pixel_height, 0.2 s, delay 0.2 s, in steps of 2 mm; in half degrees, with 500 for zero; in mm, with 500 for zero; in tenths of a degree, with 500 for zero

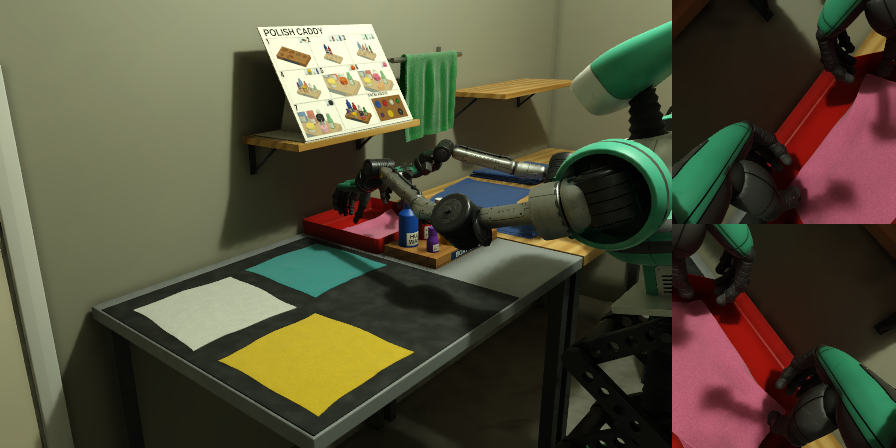R 153 498 1766, -21 96 19, -91 -26 33, 27, tips 15 26 124, 21 68 125, 4 68 125, -13 68 122, -27 70 109. L 31 496 1638, -20 96 20, 38 27 -88, 27, tips 15 -26 125, 21 -68 125, 4 -68 125, -13 -69 122, -28 -70 110. Base. Camera 1365, -1 30 95, 100 3 0

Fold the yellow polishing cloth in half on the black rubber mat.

R402191451499501499505t500498500i500502500m500502500r500502500l500502500 L362204451499499499505t500502500i500498500m500498500r500498500l500498500 B500500500
